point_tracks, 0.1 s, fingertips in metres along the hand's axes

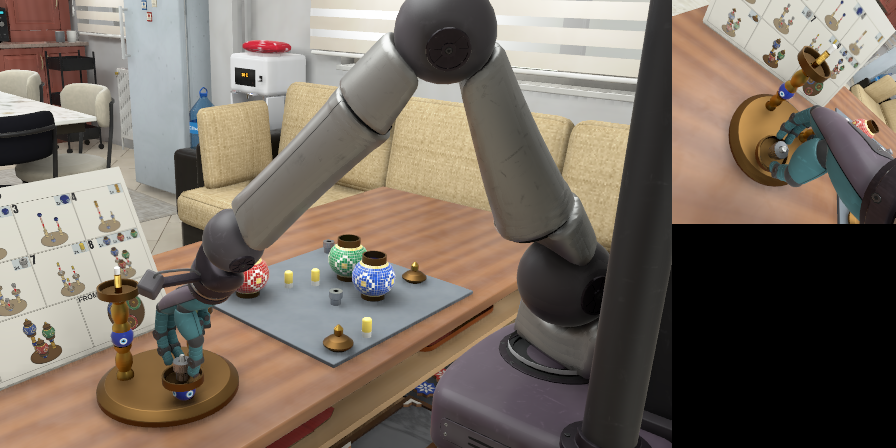R -216 193 959, -1 95 31, -69 -23 68, 35, tips 15 22 124, 24 72 125, 6 71 125, -10 41 65, -22 39 59. Base. Camera 566, 2 -95 -31
0: (177.0, 281.1, 0.922)
1: (192.9, 366.9, 0.940)
2: (171.9, 352.5, 0.978)
3 thumb: (0.015, 0.022, 0.124)
4 index: (0.024, 0.072, 0.125)
5 middle: (0.006, 0.071, 0.125)
6 ring: (-0.010, 0.041, 0.065)
7 little: (-0.022, 0.039, 0.059)
base: (0.000, 0.000, 0.000)

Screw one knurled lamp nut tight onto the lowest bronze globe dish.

0: (177.7, 281.6, 0.920)
1: (198.1, 364.5, 0.947)
2: (166.2, 355.6, 0.968)
3 thumb: (0.015, 0.021, 0.124)
4 index: (0.024, 0.071, 0.125)
6 ring: (-0.010, 0.040, 0.065)
7 little: (-0.021, 0.039, 0.059)
